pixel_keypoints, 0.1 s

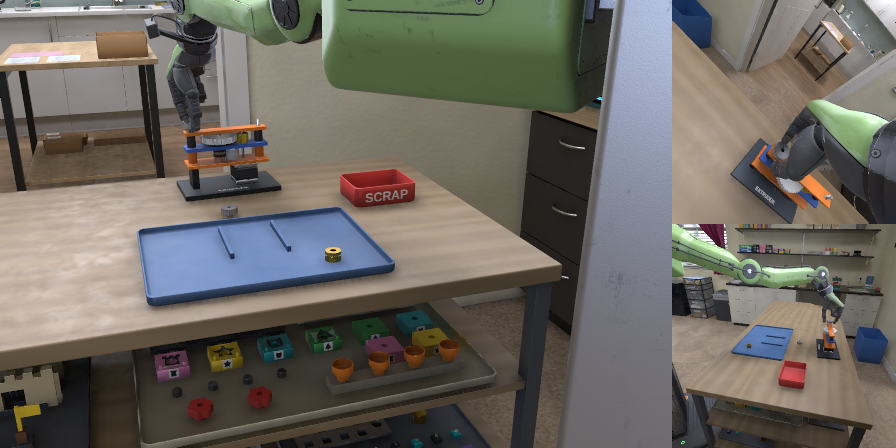R -249 -176 1187, 12 95 29, -50 -20 84, 20, tips 16 23 124, 15 71 125, 6 43 70, -10 41 62. Base. Camera 1245, -1 -93 -36

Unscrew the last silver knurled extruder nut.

R362239507355347501356344501t499504500i500495500m500500505r500499504 B500500500
